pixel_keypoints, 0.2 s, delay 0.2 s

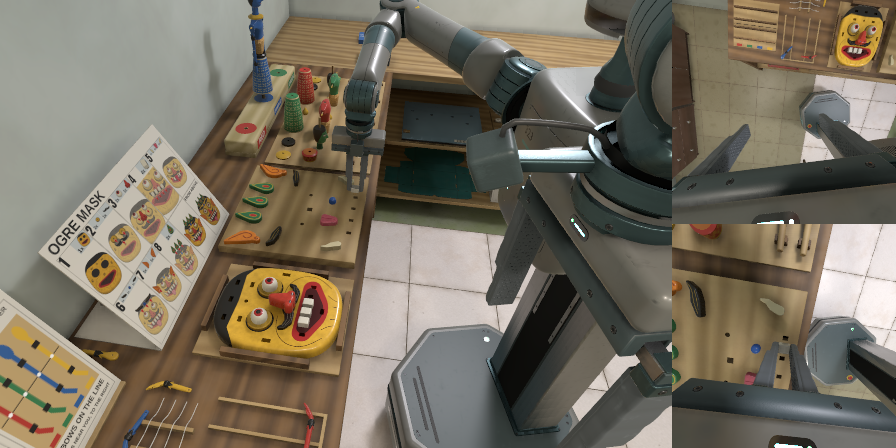R 52 -104 1206, -2 73 68, 99 11 -9, 21. L 162 111 364, -2 73 68, -11 -68 73, 128. Base. Camera 795, 2 -73 -68

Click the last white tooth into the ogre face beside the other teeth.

R511392411503451417516453418 L755557498661597499740846499 B500500500
